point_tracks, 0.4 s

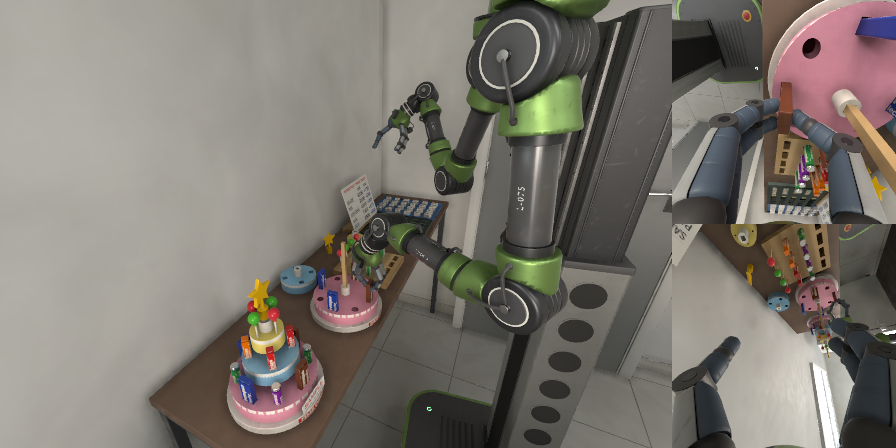R 196 -298 1209, -43 90 -2, 65 29 -70, 100, tips 0 -59 146, 12 58 147, -12 58 147. L 103 183 955, 14 83 54, -88 -14 45, 9, tips 0 14 145, 12 -12 147, -12 -12 147. Base. Camera 1514, -5 -90 -42
0: (399.1, 117.8, 1.211)
1: (374.4, 143.9, 1.251)
2: (398.1, 147.6, 1.167)
3: (0.000, -0.059, 0.146)
4: (0.012, 0.058, 0.147)
5: (-0.012, 0.058, 0.147)
10: (365.5, 252.1, 0.891)
11: (364.5, 281.8, 0.962)
12: (373.5, 284.0, 0.949)
13: (0.000, 0.014, 0.145)
14: (0.012, -0.012, 0.147)
15: (-0.012, -0.012, 0.147)
base: (0.000, 0.000, 0.000)

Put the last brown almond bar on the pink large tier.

3: (0.000, -0.060, 0.146)
10: (365.6, 253.4, 0.893)
11: (366.0, 283.2, 0.962)
12: (372.1, 284.7, 0.953)
13: (0.000, 0.007, 0.143)
14: (0.012, -0.006, 0.145)
15: (-0.012, -0.006, 0.145)
